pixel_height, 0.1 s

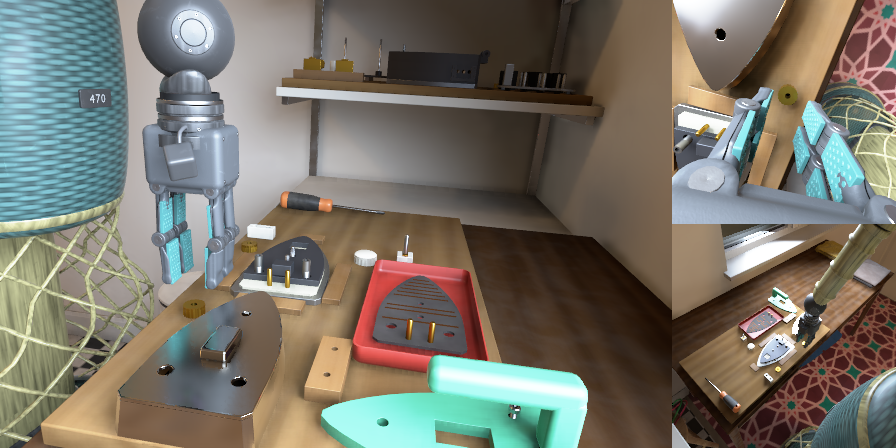R -140 205 472, 1 100 0, -99 1 16, 35. Camera 280, 2 31 95, 100 -5 0

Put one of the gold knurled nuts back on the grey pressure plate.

R197264071500500500500
